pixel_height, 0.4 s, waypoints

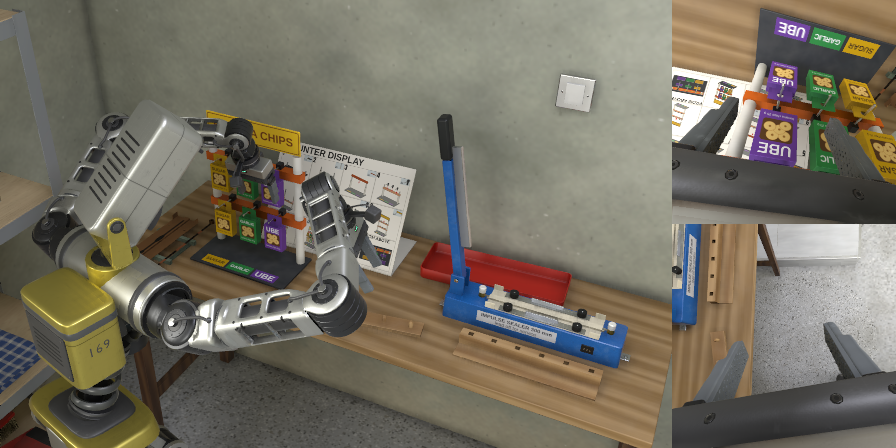R 71 944 1274, 49 87 -12, -23 0 -97, 79. L -198 1016 1717, 15 95 29, -88 -1 47, 90. Base. Camera 1294, 0 54 84, 100 0 0

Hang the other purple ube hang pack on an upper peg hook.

R370273351 L243204279499500501514 B500500500
